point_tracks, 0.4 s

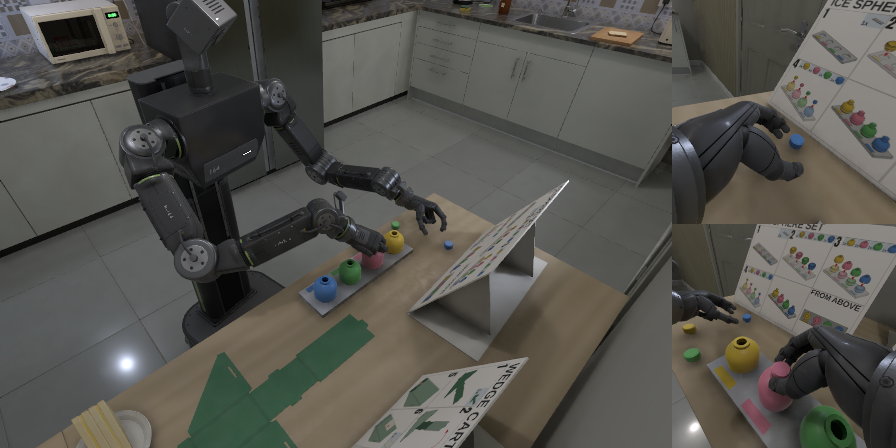R 101 56 1036, 24 35 91, 90 27 -34, 20, tips 13 22 104, 20 54 105, 5 56 105, -8 36 48, -18 35 43. L 288 16 1138, 26 94 -20, -94 20 -26, 44, tips 13 -11 104, 20 -67 105, 5 -67 105, -9 -33 55, -18 -33 50. Base. Camera 796, 0 -76 -65
0: (365.0, 229.1, 0.927)
1: (365.9, 241.9, 1.043)
2: (379.8, 246.1, 1.029)
3: (0.013, 0.022, 0.104)
4: (0.020, 0.054, 0.105)
5: (0.005, 0.056, 0.105)
6: (-0.008, 0.036, 0.048)
7: (-0.018, 0.035, 0.043)
10: (420.6, 190.6, 1.162)
11: (423.4, 230.7, 1.129)
12: (442.5, 226.1, 1.146)
13: (0.013, -0.011, 0.104)
14: (0.020, -0.067, 0.105)
15: (0.005, -0.067, 0.105)
16: (-0.009, -0.033, 0.055)
17: (-0.018, -0.033, 0.050)
base: (0.000, 0.000, 0.000)

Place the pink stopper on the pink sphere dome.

0: (365.1, 229.4, 0.928)
1: (365.9, 242.2, 1.044)
2: (380.0, 246.5, 1.030)
4: (0.020, 0.055, 0.106)
5: (0.005, 0.057, 0.105)
6: (-0.009, 0.036, 0.047)
10: (420.6, 190.5, 1.162)
11: (423.5, 230.6, 1.129)
12: (442.5, 226.1, 1.146)
13: (0.012, -0.011, 0.104)
17: (-0.017, -0.033, 0.050)
